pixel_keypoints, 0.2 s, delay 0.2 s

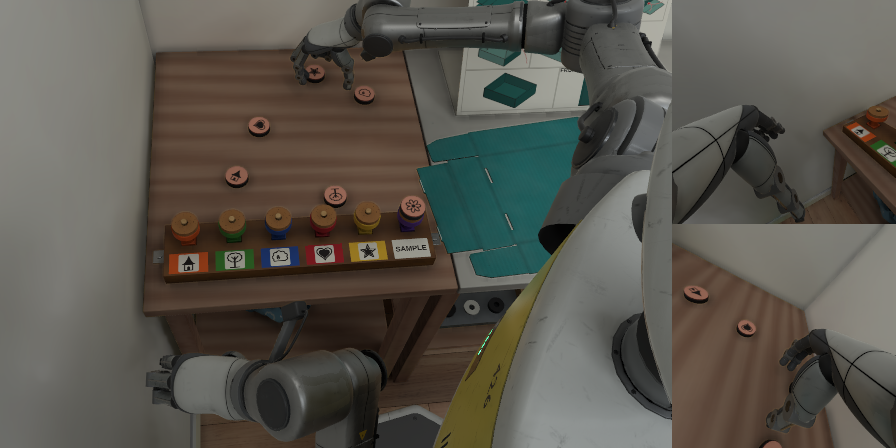R -24 -286 1195, -1 52 86, -96 -26 14, 71, tips 11 5 134, 25 92 135, 7 92 136, -11 43 72. L -163 191 796, -10 18 98, 99 1 10, 104, tips 9 10 133, 25 -112 135, 6 -113 135, -11 -113 131. Base. Camera 1718, 7 -51 -86

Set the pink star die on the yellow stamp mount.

R482191546496273539463246546t501504500i500499500m500499499r500500499 L366722500
